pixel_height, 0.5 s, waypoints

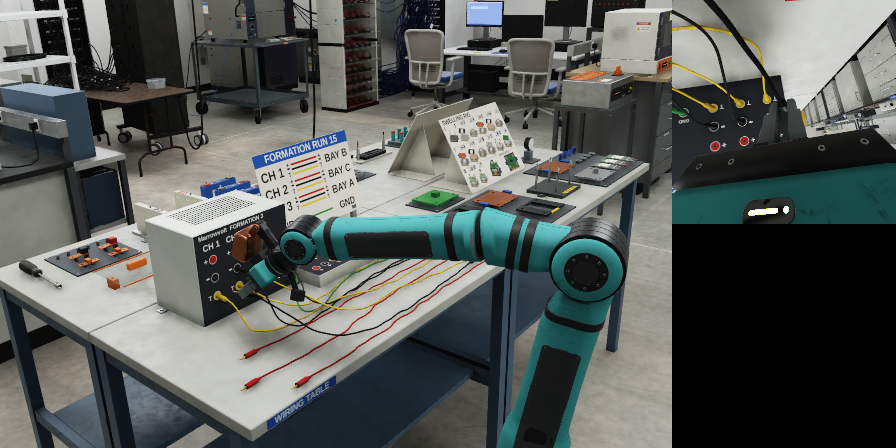R -231 658 1353, -64 67 37, -50 -1 -86, 11. Camera 795, -2 35 94, 100 5 0

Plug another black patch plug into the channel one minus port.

R228278129501523501489
